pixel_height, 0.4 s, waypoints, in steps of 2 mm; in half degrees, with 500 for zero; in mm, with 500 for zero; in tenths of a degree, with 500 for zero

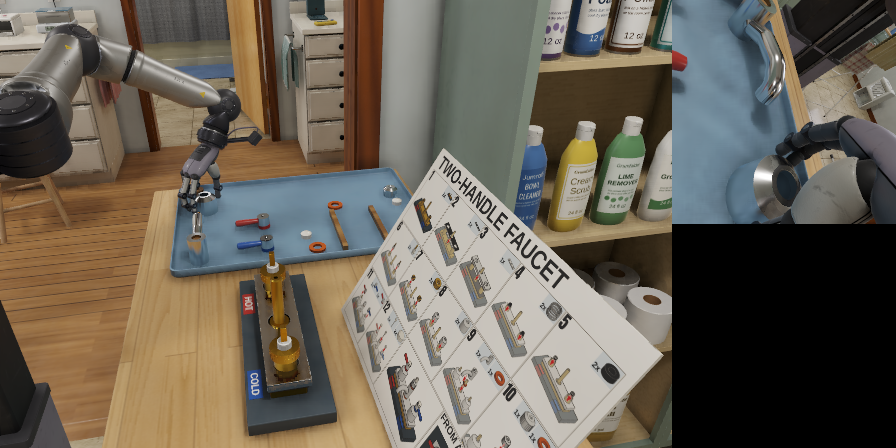R -283 528 1012, 0 100 0, -57 0 -82, 62, tips 12 2 105, 20 77 106, 5 77 105, -9 34 56. Base. Camera 1438, -1 50 86, 100 1 0

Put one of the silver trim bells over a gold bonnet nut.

R204199455500500500490t500504500i500494500m500492500r500500500 B500500500
